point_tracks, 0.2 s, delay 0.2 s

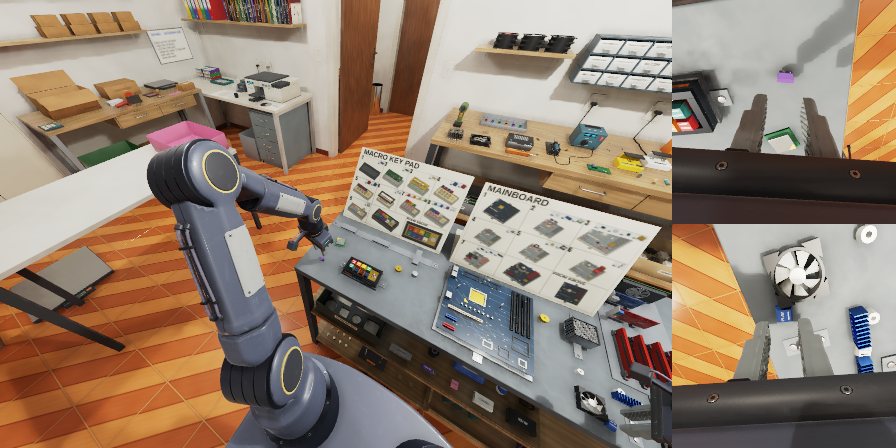R 629 424 478, 0 69 72, 68 -53 51, 24. L -54 89 790, 13 59 80, -73 -49 48, 29. Base. Camera 695, 0 -70 -71
0: (694.5, 417.9, 0.392)
1: (629.5, 432.0, 0.467)
2: (629.9, 412.0, 0.489)
10: (312.6, 228.7, 0.694)
11: (315.0, 244.5, 0.802)
12: (324.6, 252.0, 0.778)
base: (0.000, 0.000, 0.000)

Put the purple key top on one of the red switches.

0: (694.5, 417.8, 0.392)
1: (629.5, 432.0, 0.467)
2: (629.9, 411.9, 0.489)
10: (301.4, 241.0, 0.684)
11: (314.3, 245.0, 0.800)
12: (323.8, 252.6, 0.777)
